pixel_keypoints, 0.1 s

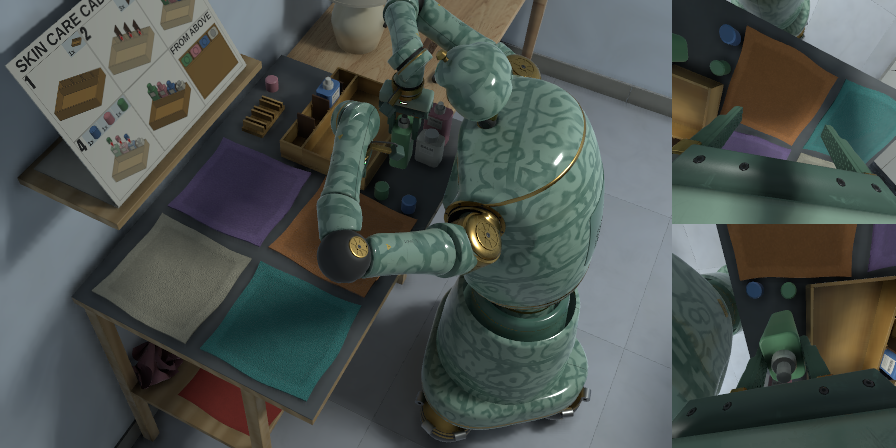R 153 -212 1816, 0 61 79, -94 -27 21, 43. L 35 -66 1680, -1 61 79, -31 75 -58, 110. Base. Camera 1481, 1 -61 -79

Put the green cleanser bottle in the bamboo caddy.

R555290500563354500540344500 L517394500 B500500500
